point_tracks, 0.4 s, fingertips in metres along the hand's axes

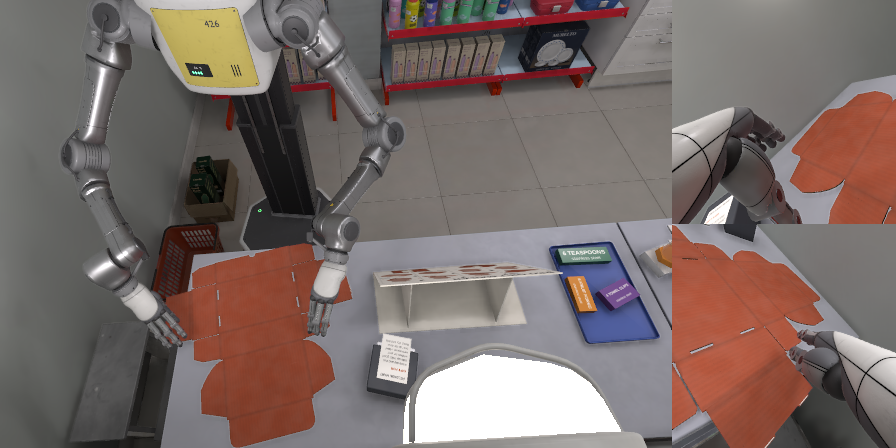R -500 258 1104, 9 38 92, 60 72 -35, 40, tips 30 104 101, 29 155 104, 5 165 110, -19 156 105. L -40 235 988, -4 80 59, 29 -56 78, 104, tips 9 10 133, 25 -112 135, 6 -113 135, -11 -113 131. Base. Camera 1886, -7 -52 -85
0: (145.4, 302.0, 0.994)
1: (163.5, 301.4, 1.115)
2: (172.4, 317.4, 1.094)
3 thumb: (0.030, 0.104, 0.101)
4 index: (0.029, 0.155, 0.104)
5 middle: (0.005, 0.165, 0.110)
6 ring: (-0.019, 0.156, 0.105)
10: (321.0, 278.7, 0.917)
11: (327.2, 294.3, 1.036)
12: (312.5, 328.7, 0.940)
13 thumb: (0.009, 0.010, 0.133)
14 index: (0.025, -0.112, 0.135)
15 middle: (0.006, -0.113, 0.135)
16 ring: (-0.011, -0.113, 0.131)
base: (0.000, 0.000, 0.000)

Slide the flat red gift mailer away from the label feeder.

0: (145.4, 302.1, 0.994)
1: (163.6, 301.4, 1.115)
2: (172.3, 317.4, 1.094)
4 index: (0.029, 0.156, 0.105)
10: (322.1, 287.5, 0.951)
11: (327.3, 303.7, 1.068)
12: (312.6, 336.4, 0.968)
